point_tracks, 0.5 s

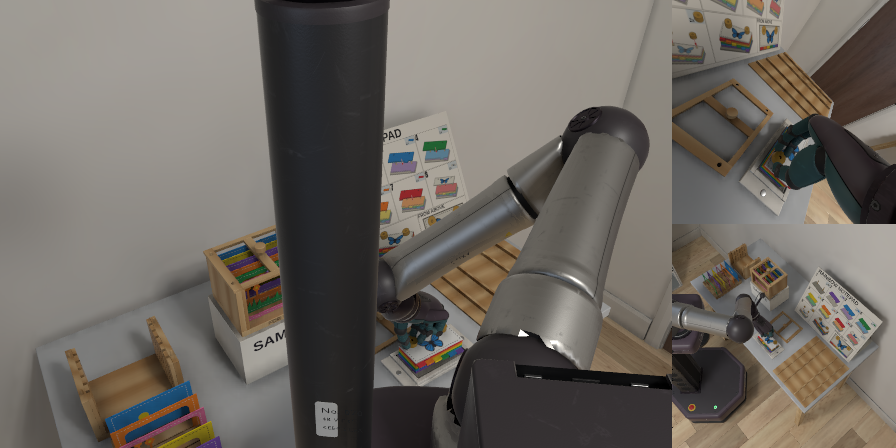R 139 208 1020, 1 82 58, 72 -41 56, 14, tips 15 31 124, 24 60 125, 6 60 125, -10 43 56, -22 41 51. Base. Camera 811, -1 -82 -57
0: (416.3, 287.7, 0.951)
1: (405.3, 342.2, 1.010)
2: (417.4, 332.4, 1.030)
3: (0.015, 0.031, 0.124)
4: (0.024, 0.060, 0.125)
5: (0.006, 0.060, 0.125)
6: (-0.010, 0.043, 0.056)
7: (-0.022, 0.041, 0.051)
base: (0.000, 0.000, 0.000)

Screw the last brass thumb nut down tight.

0: (415.0, 287.9, 0.951)
1: (405.2, 337.8, 1.020)
2: (416.1, 337.2, 1.020)
3: (0.016, 0.043, 0.121)
4: (0.023, 0.056, 0.124)
5: (0.006, 0.056, 0.123)
6: (-0.010, 0.042, 0.056)
7: (-0.021, 0.041, 0.052)
